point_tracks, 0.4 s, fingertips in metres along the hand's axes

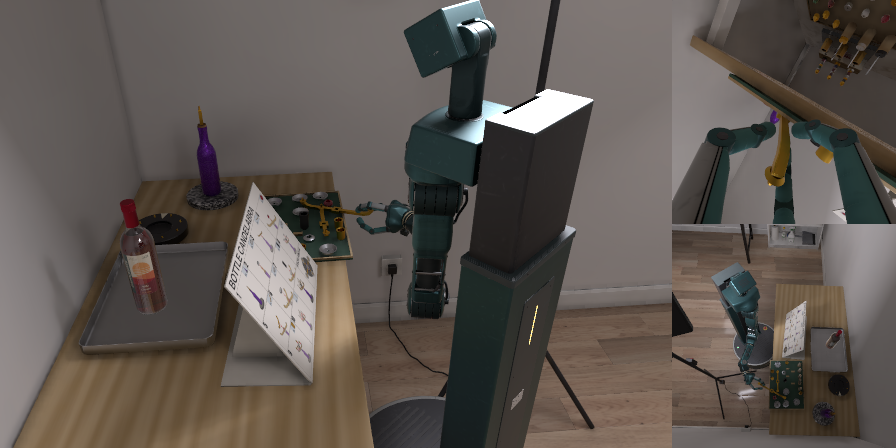R 79 -32 1736, -91 -9 41, -40 47 -78, 22, tips 0 -20 151, 17 10 151, -16 10 151. Base. Camera 901, -2 -85 -52
0: (397.5, 215.9, 1.687)
1: (363.0, 209.5, 1.753)
2: (358.0, 215.9, 1.720)
3 thumb: (0.000, -0.020, 0.151)
4 index: (0.017, 0.010, 0.151)
5 middle: (-0.016, 0.010, 0.151)
base: (0.000, 0.000, 0.000)

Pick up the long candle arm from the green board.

0: (397.7, 215.8, 1.688)
1: (363.2, 209.4, 1.753)
2: (358.4, 215.7, 1.722)
3 thumb: (0.000, -0.019, 0.151)
4 index: (0.016, 0.009, 0.151)
5 middle: (-0.015, 0.009, 0.151)
